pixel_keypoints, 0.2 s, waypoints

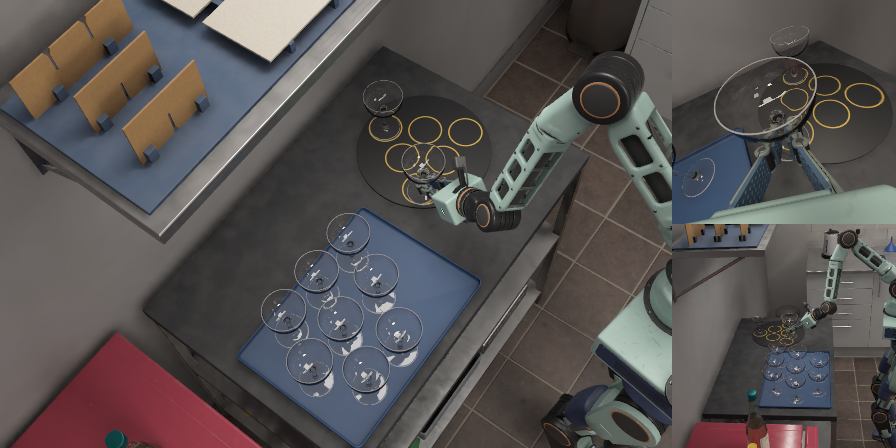R 194 -90 1777, -40 -26 88, 81 -55 21, 8. Camera 1623, -9 -47 -88

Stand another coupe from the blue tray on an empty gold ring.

R617425515586411514593403513
